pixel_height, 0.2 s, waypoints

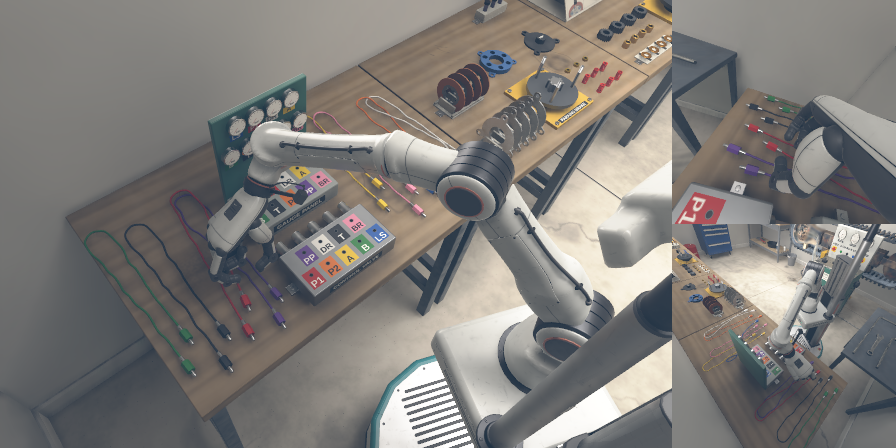R -142 998 556, 17 95 -27, -83 -1 -56, 20, tips 24 38 155, 24 96 156, 9 62 106, -14 58 93, -30 56 85. Base. Camera 1059, 4 82 57, 100 -5 0

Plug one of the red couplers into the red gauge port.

R239282048493504494500t500500501i500500500m500500500l500500500 B500500500
